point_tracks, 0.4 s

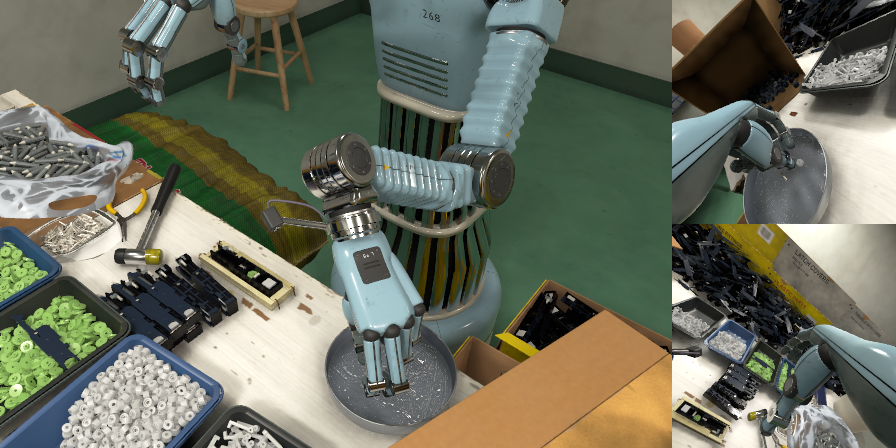R -167 -184 695, -1 76 65, -65 49 -58, 108, tips 16 23 126, 25 155 127, 7 155 127, -11 156 122, -28 156 103. L 42 172 696, -2 73 68, -36 -64 68, 15, tips 17 -73 126, 26 -104 128, 7 -105 127, -9 -63 72, -21 -60 63. Camera 626, 1 -76 -64
0: (180.4, -33.1, 0.618)
1: (236.6, 54.3, 0.732)
2: (153.0, 89.6, 0.658)
3: (0.016, 0.023, 0.126)
4: (0.025, 0.155, 0.127)
5: (0.007, 0.155, 0.127)
6: (-0.011, 0.156, 0.122)
7: (-0.028, 0.156, 0.103)
10: (376.6, 301.5, 0.615)
11: (363.7, 353.5, 0.708)
12: (375.3, 376.6, 0.684)
13: (0.017, -0.073, 0.126)
14: (0.026, -0.104, 0.128)
15: (0.007, -0.105, 0.127)
16: (-0.009, -0.063, 0.072)
17: (-0.021, -0.060, 0.063)

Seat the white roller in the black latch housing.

0: (180.4, -32.8, 0.618)
1: (236.7, 54.5, 0.732)
2: (153.1, 89.8, 0.658)
10: (375.9, 315.0, 0.632)
11: (363.4, 364.1, 0.725)
12: (374.7, 386.9, 0.702)
13: (0.016, -0.073, 0.127)
14: (0.025, -0.105, 0.127)
17: (-0.020, -0.060, 0.063)
